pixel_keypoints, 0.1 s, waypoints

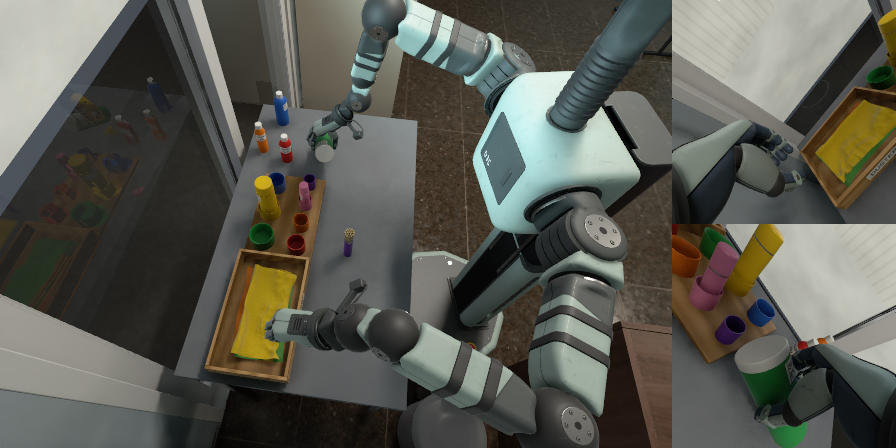R -40 -244 1176, -4 50 86, -100 1 -5, 50, tips 12 5 105, 17 68 105, 4 68 105, -11 66 102. L -85 199 708, -15 46 88, 97 24 4, 24, tips 12 -21 104, 17 -58 105, 3 -58 105, -10 -58 102. Base. Camera 971, 1 -50 -87

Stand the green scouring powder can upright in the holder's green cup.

R488327507495379494477378495t499524497i500486498m500494499r501497500 L458633499467660500442651499t501501501i500499500m500499501r500501500 B500500500
